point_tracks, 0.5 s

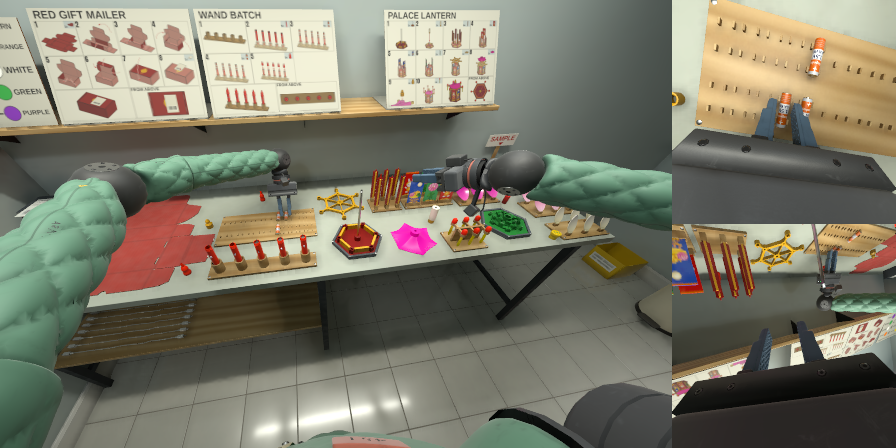R 237 -133 613, -57 -16 81, -78 42 -47, 36. L -207 -47 921, 6 95 29, -99 10 -11, 21. Base. Camera 612, 0 -75 -67
0: (467.5, 173.5, 0.516)
1: (427.6, 171.3, 0.626)
2: (415.2, 177.8, 0.599)
10: (280.9, 182.2, 0.886)
11: (279.6, 212.0, 0.919)
12: (289.8, 211.1, 0.924)
base: (0.000, 0.000, 0.000)

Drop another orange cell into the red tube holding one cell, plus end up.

0: (467.7, 173.4, 0.515)
1: (427.7, 171.2, 0.625)
2: (415.4, 177.8, 0.599)
10: (281.2, 184.7, 0.893)
11: (282.4, 214.0, 0.928)
12: (287.4, 213.6, 0.930)
